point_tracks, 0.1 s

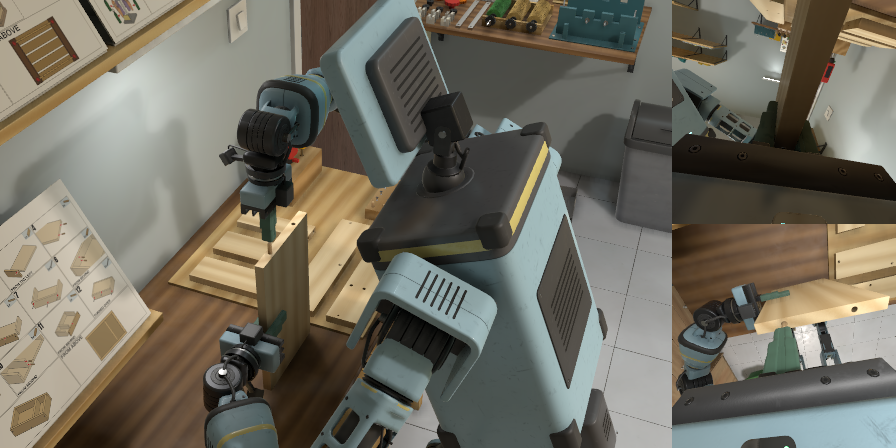R -121 17 1572, -1 81 59, 38 -54 75, 0. L -118 177 1692, 39 -54 74, -92 -22 32, 18. Base. Camera 1281, 0 -81 -58
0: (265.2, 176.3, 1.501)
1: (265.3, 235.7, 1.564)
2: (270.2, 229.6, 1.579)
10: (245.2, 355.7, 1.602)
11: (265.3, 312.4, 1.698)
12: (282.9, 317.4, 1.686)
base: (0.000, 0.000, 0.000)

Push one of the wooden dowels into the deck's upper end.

0: (265.4, 180.0, 1.506)
1: (265.6, 239.1, 1.568)
2: (270.4, 232.9, 1.583)
10: (245.0, 356.0, 1.603)
11: (269.0, 313.8, 1.695)
12: (278.4, 316.5, 1.689)
